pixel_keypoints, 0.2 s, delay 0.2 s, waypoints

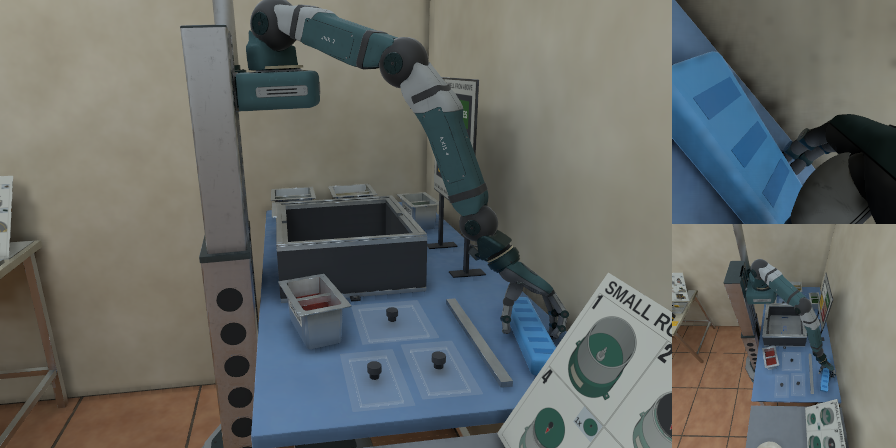R 391 211 1021, -6 100 -4, 99 5 -12, 76, tips 15 1 124, 24 92 126, 6 92 125. Base. Camera 1326, -4 -95 -30

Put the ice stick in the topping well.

R694566500669652500713657501t500506500i500496500m500493500 B500500500
